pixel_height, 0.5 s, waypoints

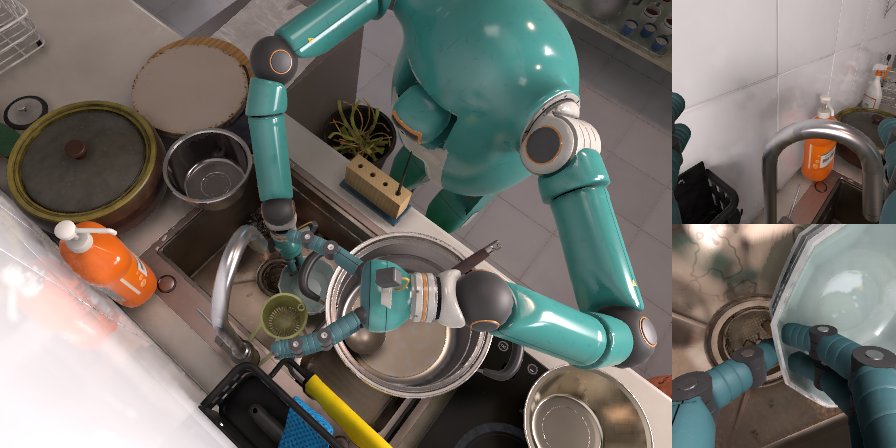R -72 1145 423, 8 98 -16, 51 -18 -84, 0, tips 0 -9 144, 12 6 145, -12 10 146. L -34 577 177, -100 7 6, 6 3 100, 126, tips 0 75 145, 12 -74 147, -12 -74 147. Base. Camera 1228, 3 91 42, 100 -4 0

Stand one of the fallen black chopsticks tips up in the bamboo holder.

R288271081501540501500t500521487i500486493m500478489 L290290651 B500500500
